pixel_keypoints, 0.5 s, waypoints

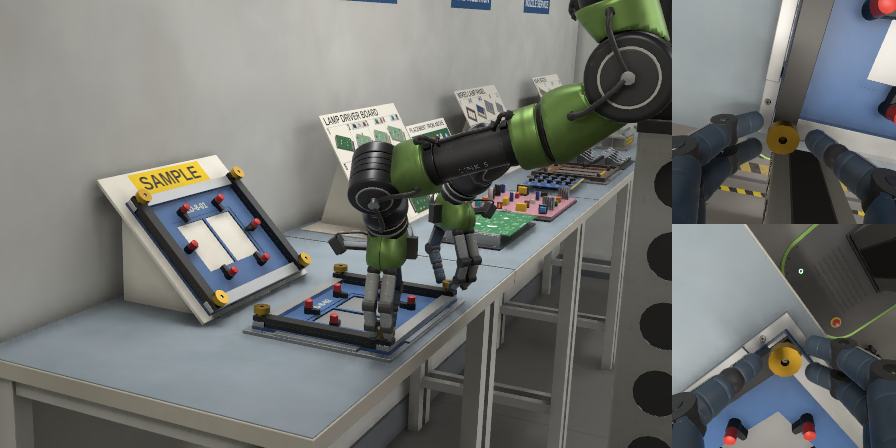R 195 92 1550, -1 98 22, 52 19 -83, 32, tips 0 -25 146, 12 24 147, -12 23 146. L 72 144 1307, -2 98 21, 31 -20 93, 32, tips 0 25 145, 12 -24 147, -12 -24 147. Base. Camera 468, 3 -98 -22

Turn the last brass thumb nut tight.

R616477500598578488627580512t500500500i500499500m500500500 L552528499540642496559656503t500500500i500500500m500500500
